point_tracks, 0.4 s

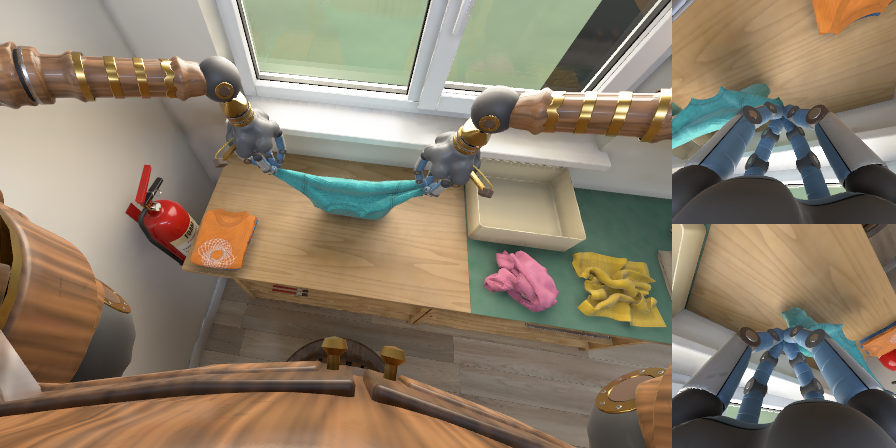R 250 -105 808, -15 36 92, -96 -29 -4, 4, tips 0 -12 180, 11 -1 180, -2 12 179, -12 -1 180. L -181 -167 841, 17 41 90, -97 25 7, 2, tips 0 10 180, 12 -2 181, -1 -11 180, -8 0 182. Base. Camera 1796, 0 -47 -88
0: (450.0, 158.9, 0.698)
1: (432.1, 185.2, 0.809)
2: (423.5, 182.5, 0.808)
3: (0.000, -0.012, 0.180)
4: (0.011, -0.001, 0.180)
5: (-0.002, 0.012, 0.179)
6: (-0.012, -0.001, 0.180)
10: (252.7, 134.6, 0.733)
11: (266.8, 164.5, 0.842)
12: (274.2, 162.4, 0.840)
13: (0.000, 0.010, 0.180)
14: (0.012, -0.002, 0.181)
15: (-0.001, -0.011, 0.180)
16: (-0.008, 0.000, 0.182)
base: (0.000, 0.000, 0.000)

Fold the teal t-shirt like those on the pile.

0: (453.7, 144.3, 0.698)
1: (433.7, 171.7, 0.809)
2: (426.9, 168.9, 0.809)
3: (0.000, 0.016, 0.160)
4: (-0.029, 0.000, 0.149)
5: (0.000, -0.026, 0.150)
6: (0.028, 0.000, 0.149)
10: (253.1, 120.2, 0.734)
11: (268.3, 151.5, 0.843)
12: (274.9, 149.0, 0.842)
13: (0.000, -0.018, 0.160)
14: (-0.030, 0.000, 0.149)
15: (0.000, 0.030, 0.148)
16: (0.034, 0.000, 0.148)
